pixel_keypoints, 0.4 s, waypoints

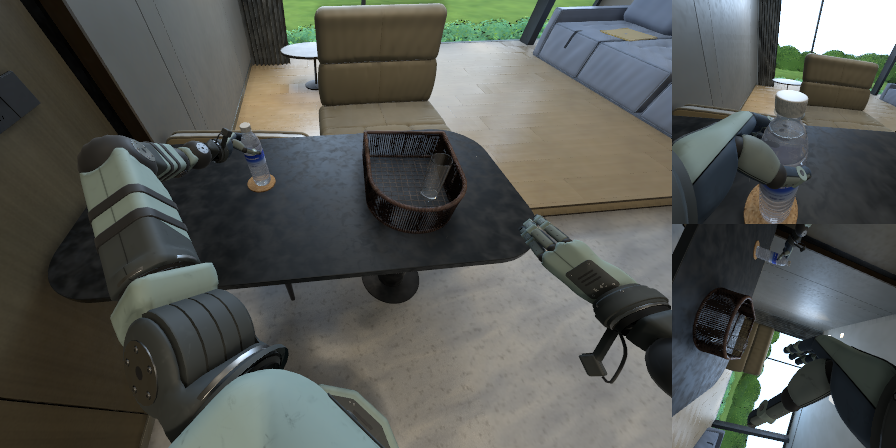R 356 39 421, 44 -31 84, -75 -64 16, 81, tips 12 -11 103, 18 89 104, 3 90 105, -10 90 102. L -259 -245 815, 75 5 66, 42 73 -54, 50, tips 15 -9 104, 18 -71 105, 4 -73 105, -11 -74 102. Camera 628, 0 -63 -77

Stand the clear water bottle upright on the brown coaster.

R740589500t500500500i500499500m500500500r500499500 L378369502421395498416375505t499506500i500493500m500492500r500492500
